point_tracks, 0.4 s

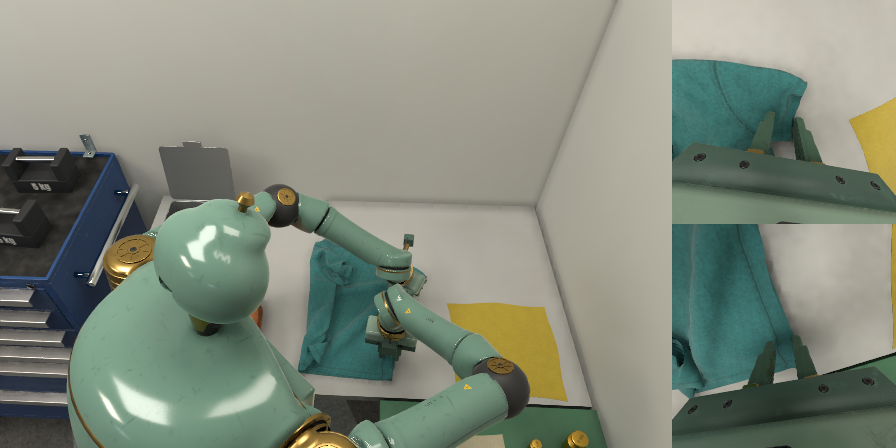R 125 303 1210, 2 65 76, 98 15 -15, 25. L 186 160 1349, 27 33 90, 82 41 -40, 27. Base. Camera 1131, -1 -68 -74
0: (391.6, 327.0, 1.119)
1: (378.8, 350.7, 1.214)
2: (397.7, 354.3, 1.207)
10: (399.1, 272.9, 1.240)
11: (414.2, 288.4, 1.339)
12: (398.6, 280.1, 1.358)
base: (0.000, 0.000, 0.000)

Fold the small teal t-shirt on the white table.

0: (391.6, 327.4, 1.120)
1: (378.8, 351.0, 1.215)
2: (397.7, 354.6, 1.208)
10: (399.2, 273.2, 1.242)
11: (414.3, 288.7, 1.341)
12: (398.7, 280.5, 1.359)
